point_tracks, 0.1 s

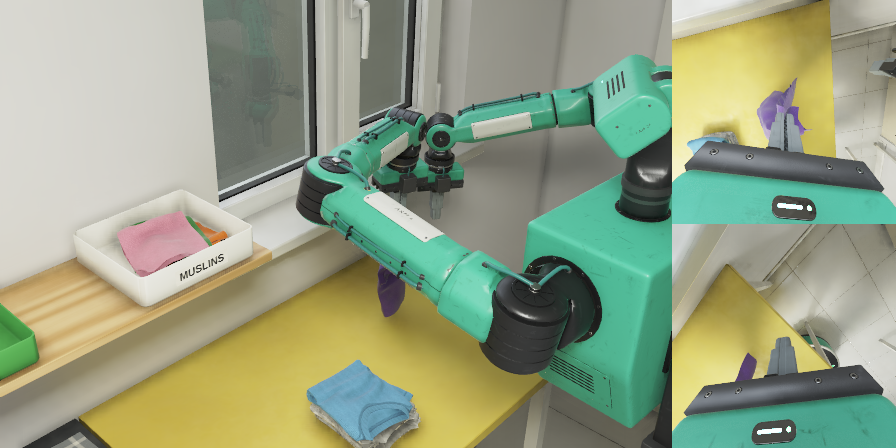R 237 -26 1981, 0 87 49, 98 -10 19, 0. L 132 -22 1806, -4 84 54, 92 -18 36, 2. Base. Camera 1907, 0 -87 -49
0: (437.8, 166.4, 1.923)
1: (430.4, 212.4, 1.979)
2: (438.5, 211.6, 1.983)
10: (400.2, 164.2, 1.741)
11: (400.2, 212.0, 1.810)
12: (391.2, 213.8, 1.802)
base: (0.000, 0.000, 0.000)

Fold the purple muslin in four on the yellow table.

10: (403.5, 177.5, 1.737)
11: (402.6, 224.2, 1.807)
12: (394.4, 226.0, 1.800)
